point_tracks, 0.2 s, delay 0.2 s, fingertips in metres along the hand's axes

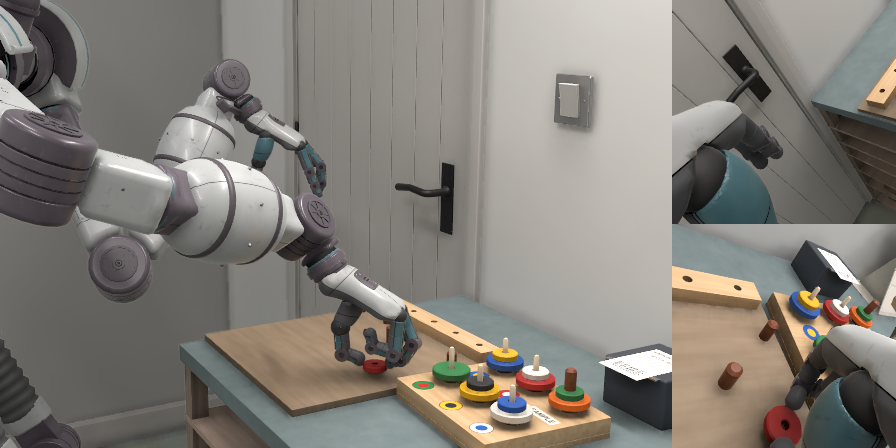R 60 225 1460, -1 98 21, 96 7 -27, 16, tips 24 32 134, 26 83 135, 9 54 86. L -109 -73 1958, 0 97 22, -100 1 -2, 119, tips 21 13 152, 30 -130 154, 6 -130 154. Base. Camera 571, 0 -97 -22
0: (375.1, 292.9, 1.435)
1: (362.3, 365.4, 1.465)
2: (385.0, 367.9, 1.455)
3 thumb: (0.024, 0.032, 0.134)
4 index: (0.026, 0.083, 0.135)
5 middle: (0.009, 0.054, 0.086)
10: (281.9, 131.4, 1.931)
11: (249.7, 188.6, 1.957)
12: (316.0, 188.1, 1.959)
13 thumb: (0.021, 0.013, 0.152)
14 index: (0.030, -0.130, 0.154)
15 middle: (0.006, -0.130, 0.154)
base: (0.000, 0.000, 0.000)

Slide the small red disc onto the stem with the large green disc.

0: (405.5, 264.5, 1.399)
1: (396.4, 339.9, 1.427)
2: (410.3, 341.3, 1.421)
3 thumb: (0.025, 0.038, 0.132)
4 index: (0.026, 0.078, 0.133)
5 middle: (0.009, 0.054, 0.080)
10: (281.9, 131.4, 1.931)
11: (249.6, 188.6, 1.957)
12: (315.9, 188.1, 1.959)
